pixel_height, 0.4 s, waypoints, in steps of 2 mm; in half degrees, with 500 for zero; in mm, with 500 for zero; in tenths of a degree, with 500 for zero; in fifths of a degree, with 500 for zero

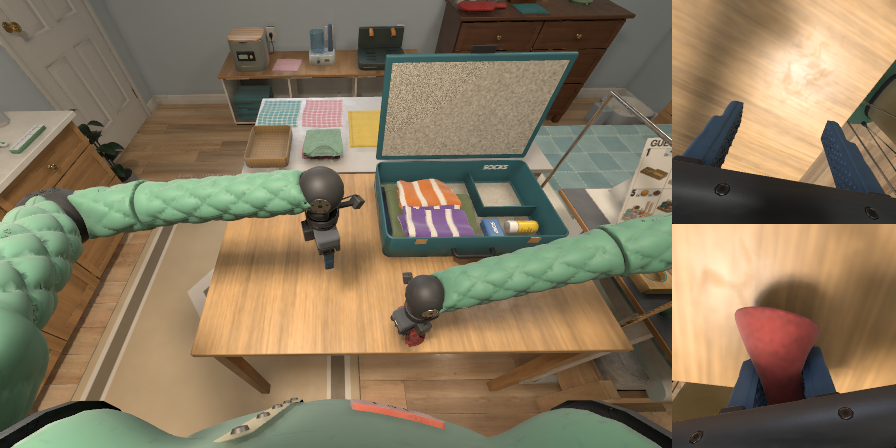R 189 804 269, 1 100 0, 92 -1 38, 25. L -34 598 386, 0 100 0, 27 0 -96, 71. Base. Head 0 52. Camera 1620, -1 79 62, 100 1 0

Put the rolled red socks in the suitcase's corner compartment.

R410323419500500500497 L324250511 B500500500
